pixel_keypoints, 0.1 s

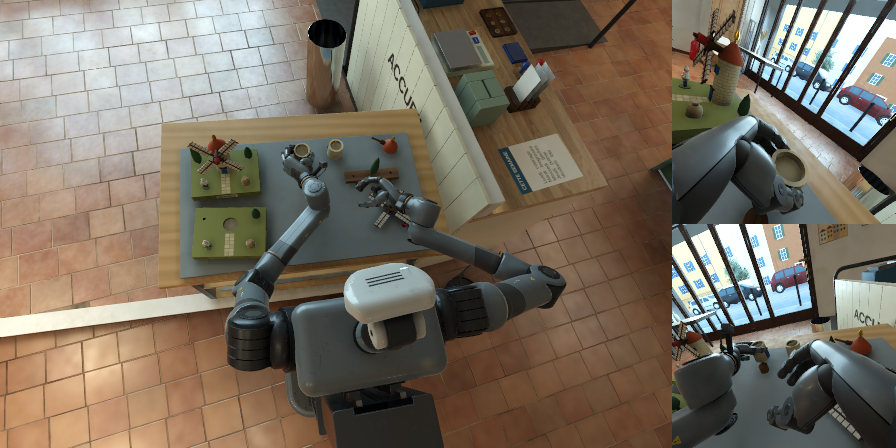R 84 -92 1161, -84 24 49, -6 -94 34, 41, tips 17 18 124, 26 76 125, 6 75 125, -13 40 67. L -123 -251 1258, 17 -62 76, 96 26 0, 50, tips 16 -9 123, 26 -75 124, 6 -77 124, -13 -41 58. Base. Camera 1184, 10 -35 -93

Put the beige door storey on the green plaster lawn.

R559440500526471498524442501t500500500i500499500m500499500r500501500 L454414489472392490456386490t502483499i499508499m500509498r500499499 B500500500
